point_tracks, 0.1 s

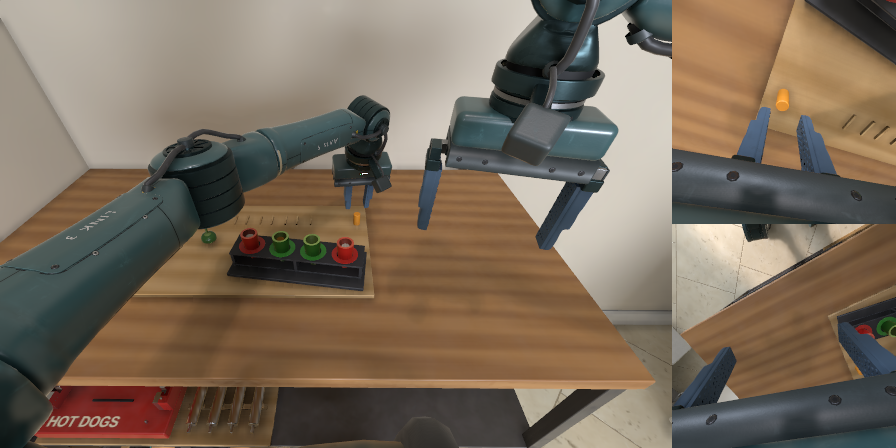R 154 1 321, 0 76 65, -97 -16 19, 110. L 47 -49 685, -3 62 78, -99 8 -10, 30. Base. Camera 481, 0 -76 -65
0: (529.7, 109.0, 0.243)
1: (551.3, 234.8, 0.308)
2: (419.2, 214.3, 0.333)
10: (361.2, 158.8, 0.591)
11: (344.9, 201.8, 0.682)
12: (367.0, 200.2, 0.687)
base: (0.000, 0.000, 0.000)

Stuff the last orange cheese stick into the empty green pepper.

0: (529.5, 108.9, 0.243)
1: (551.1, 234.8, 0.308)
2: (419.0, 214.3, 0.333)
10: (361.1, 159.8, 0.594)
11: (344.9, 201.9, 0.687)
12: (367.1, 200.6, 0.691)
